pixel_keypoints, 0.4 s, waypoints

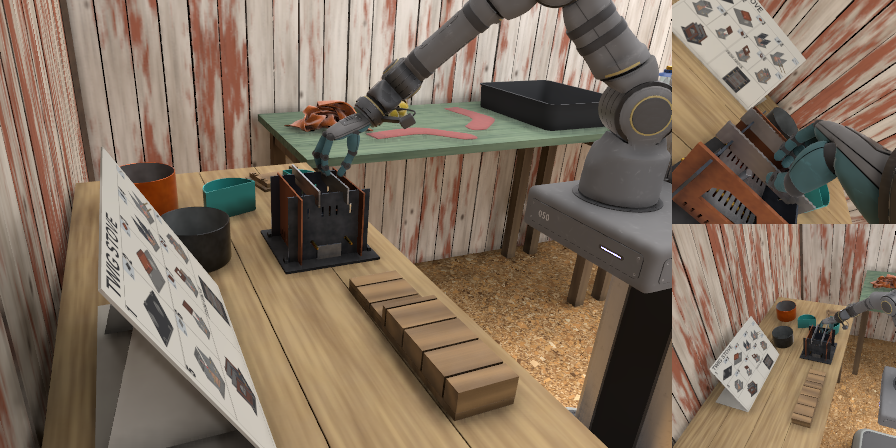R -4 -104 1063, -20 92 35, -92 -5 -40, 17, tips 12 24 104, 17 53 105, 3 54 105. Base. Camera 497, 3 -91 -41

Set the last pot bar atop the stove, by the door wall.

R511300486505395485490392487t500500500i500500500m500500500 B500500500
